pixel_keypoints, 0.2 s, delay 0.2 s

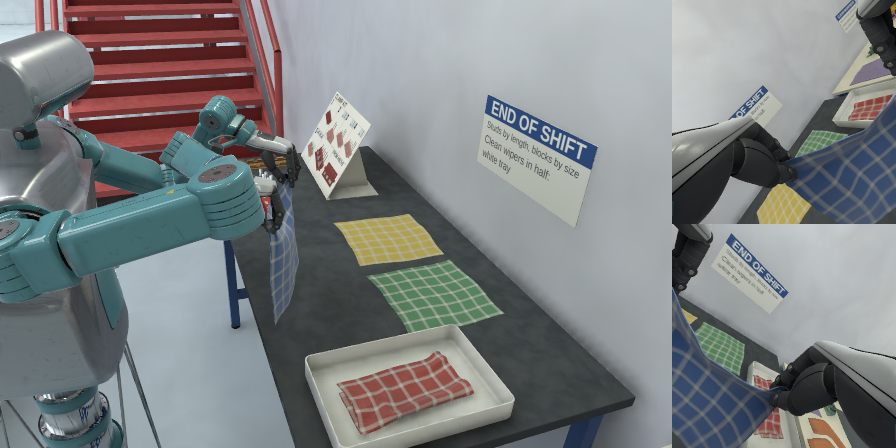R -128 2 1072, 30 84 45, 95 -23 -21, 0, tips 16 38 125, 23 50 126, 4 47 125. L -111 -100 1249, 30 84 45, -95 22 22, 0, tips 15 -41 125, 20 -53 126, 3 -47 125. Base. Camera 834, 2 -87 -49

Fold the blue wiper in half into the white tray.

R398404515413486510421483507t501518493i497488495m500494496 L439355509451426505457425502t502481493i499514494m501505497
